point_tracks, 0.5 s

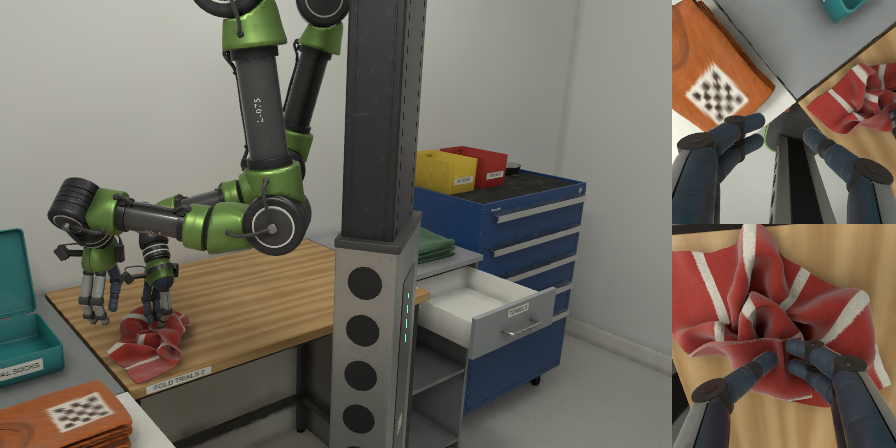R -418 224 1445, -10 96 25, -64 -25 72, 9, tips 0 -15 145, 12 11 147, -12 11 147. L -437 164 1172, -3 96 28, 11 -28 95, 38, tips 0 28 145, 12 -27 147, -12 -28 147. Base. Camera 1497, 3 -96 -28
0: (158.0, 270.4, 1.415)
1: (159.5, 320.9, 1.435)
2: (154.2, 316.5, 1.456)
3: (0.000, -0.015, 0.145)
4: (0.012, 0.011, 0.147)
5: (-0.012, 0.011, 0.147)
10: (100.2, 249.6, 1.138)
11: (111.9, 303.2, 1.199)
12: (97.7, 315.8, 1.144)
13: (0.000, 0.028, 0.145)
14: (0.012, -0.027, 0.147)
15: (-0.012, -0.028, 0.147)
base: (0.000, 0.000, 0.000)

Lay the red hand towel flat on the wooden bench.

0: (158.0, 270.4, 1.415)
1: (158.7, 320.3, 1.438)
2: (155.0, 317.2, 1.452)
3: (0.000, -0.003, 0.144)
4: (0.012, -0.001, 0.145)
5: (-0.012, -0.001, 0.145)
10: (100.4, 249.5, 1.138)
11: (112.1, 303.0, 1.200)
12: (97.8, 315.7, 1.144)
13: (0.000, 0.029, 0.146)
15: (-0.012, -0.027, 0.147)
